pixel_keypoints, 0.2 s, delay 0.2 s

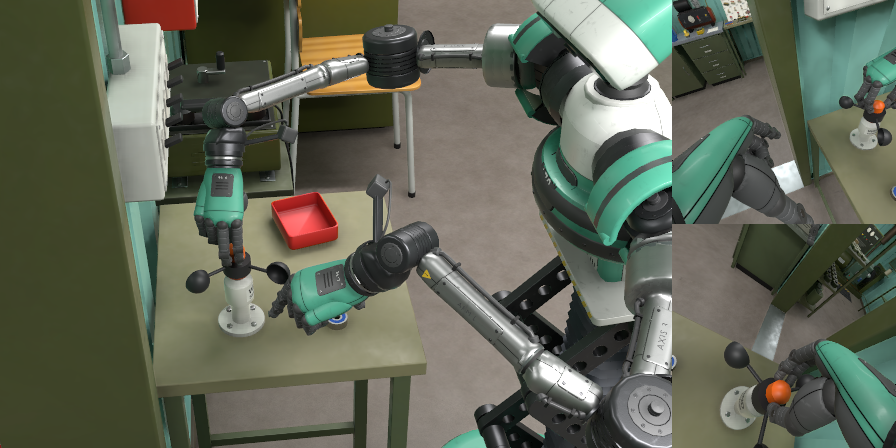R -164 41 1598, 1 78 62, -4 62 -78, 27, tips 16 25 124, 24 67 125, 6 68 125, -9 41 57, -22 41 52. L -27 115 1347, -4 46 89, 99 -10 10, 72, tips 15 12 123, 15 -106 124, 6 -44 74, -10 -40 67, -21 -39 60. Base. Camera 1176, 0 -79 -62

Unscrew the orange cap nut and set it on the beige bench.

R393448501412524499386548502t499495500i500505500m500504500r499499504l501499504 L482567500511617500448627500t500500500i500500500m500500500r500500500l500500500 B500500500
